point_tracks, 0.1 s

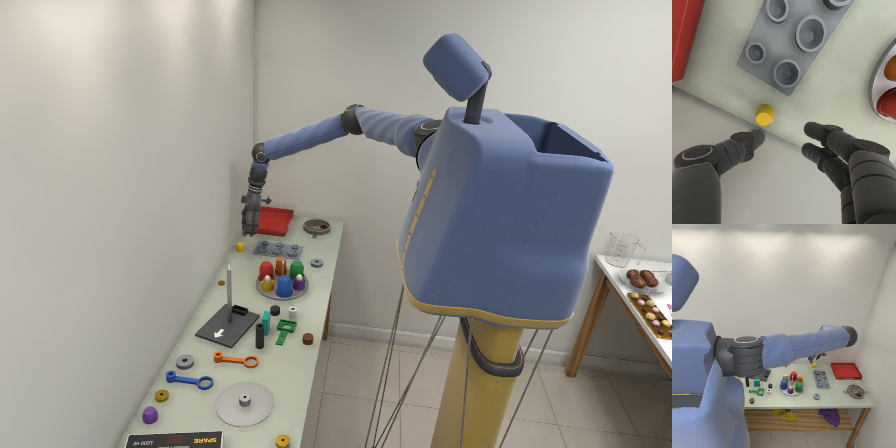R -399 22 2245, -25 92 31, 40 39 -83, 49, tips 0 -36 176, 15 35 178, -15 35 178. Base. Camera 1979, 8 -89 -46
0: (250.9, 202.9, 2.207)
1: (243.8, 224.9, 2.273)
2: (247.6, 231.0, 2.216)
3: (0.000, -0.036, 0.176)
4: (0.015, 0.035, 0.178)
5: (-0.015, 0.035, 0.178)
base: (0.000, 0.000, 0.000)

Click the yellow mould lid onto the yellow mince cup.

0: (248.9, 205.9, 2.225)
1: (242.5, 226.8, 2.297)
2: (242.7, 233.1, 2.236)
4: (0.015, 0.035, 0.177)
5: (-0.015, 0.034, 0.178)
